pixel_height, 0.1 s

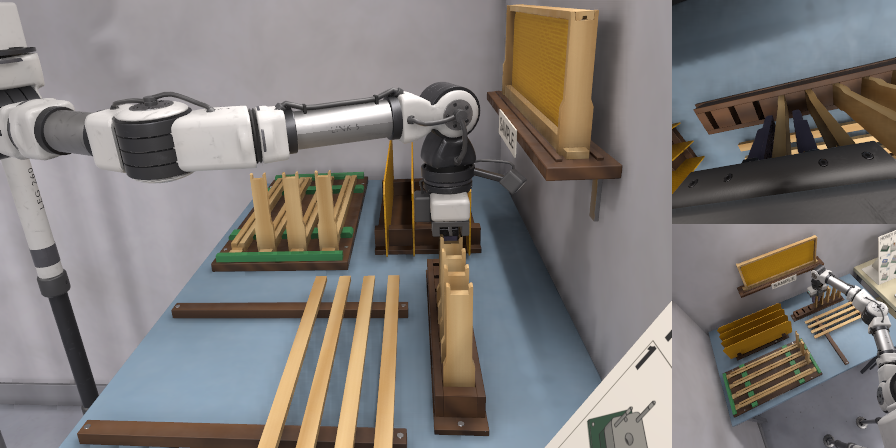R 132 362 719, 0 100 0, -12 0 -99, 25. Base. Camera 458, -3 36 93, 100 7 0

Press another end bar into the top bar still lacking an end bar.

R447268096500500500475
